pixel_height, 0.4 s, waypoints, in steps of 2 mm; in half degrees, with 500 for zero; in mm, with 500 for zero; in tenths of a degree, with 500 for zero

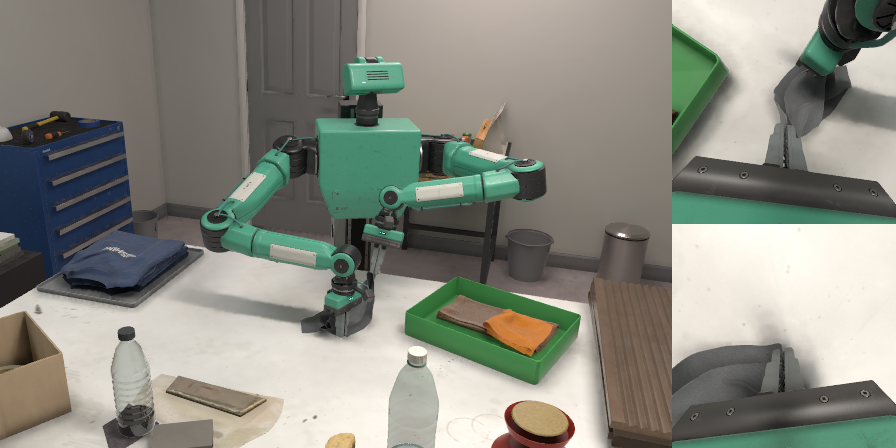R 30 873 1491, -3 100 -3, -61 -4 -79, 4. L 124 748 1625, -22 93 -31, -95 -14 27, 3. Base. Camera 1687, 1 35 94, 100 -2 0

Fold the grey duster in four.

R341331405498500502502 L374268470500500500503 B500500500
